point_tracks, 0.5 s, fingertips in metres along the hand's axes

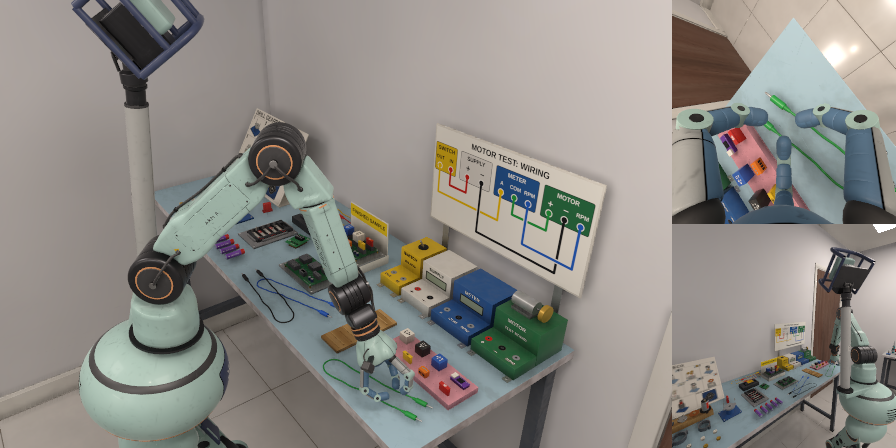R 133 378 1270, 41 90 12, -65 20 73, 32, tips 0 -28 133, 19 11 133, -20 11 133. Base. Camera 998, -2 -88 -48
0: (373.0, 345.4, 1.255)
1: (403.5, 392.8, 1.251)
2: (386.4, 392.4, 1.289)
3 thumb: (0.000, -0.028, 0.133)
4 index: (0.019, 0.011, 0.133)
5 middle: (-0.020, 0.011, 0.133)
base: (0.000, 0.000, 0.000)

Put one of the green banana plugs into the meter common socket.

0: (375.6, 350.2, 1.257)
1: (405.3, 397.6, 1.254)
2: (390.3, 397.1, 1.288)
3 thumb: (0.000, -0.021, 0.133)
4 index: (0.018, 0.011, 0.133)
5 middle: (-0.019, 0.011, 0.133)
